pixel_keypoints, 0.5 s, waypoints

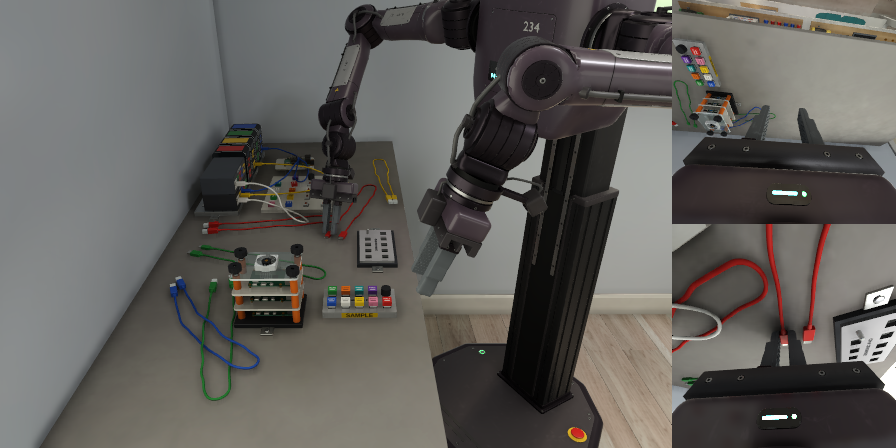R -16 13 1308, -11 99 9, 94 13 -31, 11. L 118 69 698, -35 83 44, 0 46 -89, 40. Base. Camera 640, -3 -88 -47

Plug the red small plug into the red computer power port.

R498357524482422536487426533 L627460500 B500500500
